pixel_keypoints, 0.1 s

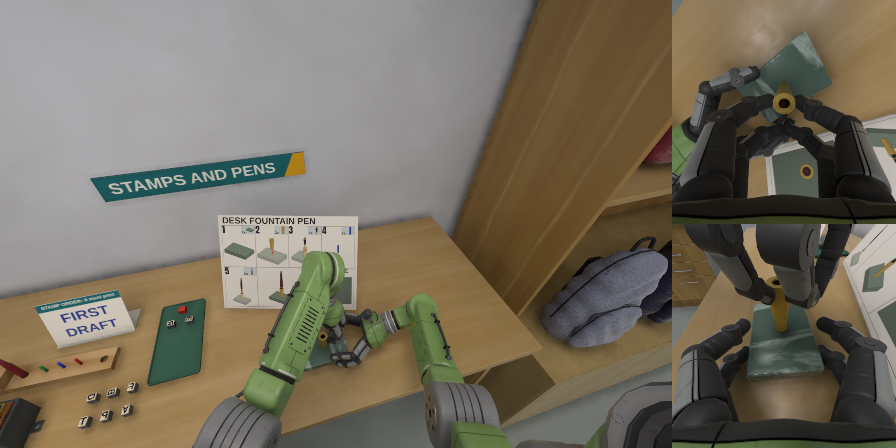R -4 331 783, -91 39 12, -18 -65 74, 73, tips 18 -45 147, 18 44 147, -18 46 146, -18 -48 146. L -28 286 753, 0 75 66, -92 -25 29, 18, tips 18 17 146, 18 -17 146, -18 -6 142, -18 6 142. Base. Camera 795, 0 -76 -66

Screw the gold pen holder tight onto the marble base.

R537655501501704497495652505t500500500i500500500m500459491r500543491 L490624494488656496494666492t500490496i500519493m500506498r500494498 B500500500
